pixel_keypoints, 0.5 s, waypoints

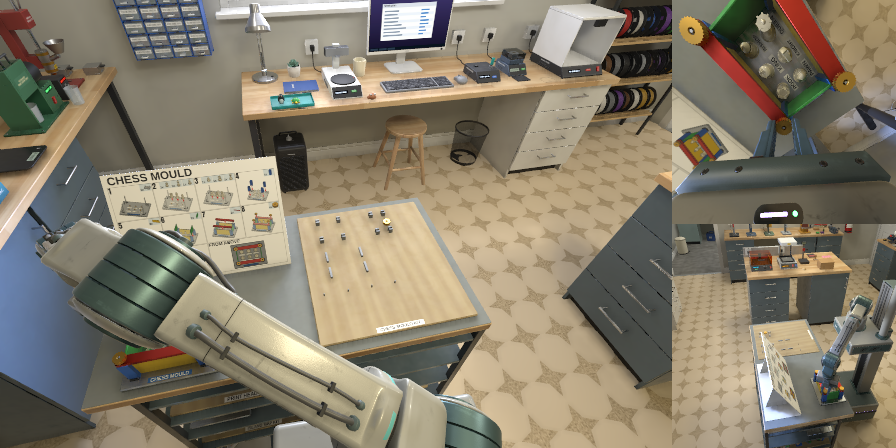R -452 197 718, 0 71 71, -39 65 -65, 22. Base. Camera 746, 0 -71 -71

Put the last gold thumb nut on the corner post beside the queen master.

R265586500302618506283649494 B500500500
